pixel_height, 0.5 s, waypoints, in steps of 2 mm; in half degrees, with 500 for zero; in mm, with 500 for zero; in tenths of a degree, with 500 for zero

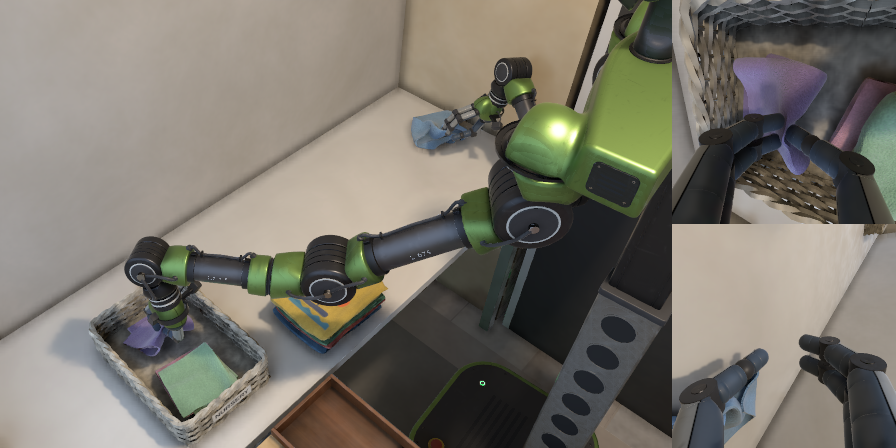R 340 1102 1438, -77 62 -14, -57 -78 -27, 30, tips 0 -24 146, 12 23 147, -12 22 147. L -361 1143 799, -29 92 27, 67 39 -63, 1, tips 0 10 143, 12 -8 144, -12 -9 144. Base. Camera 2050, 1 72 70, 100 -1 0

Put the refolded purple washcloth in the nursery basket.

R452132474500500500501t500500500i500500500m500499500 L166332449499500499499t500476485i500518491m500519490 B500500500
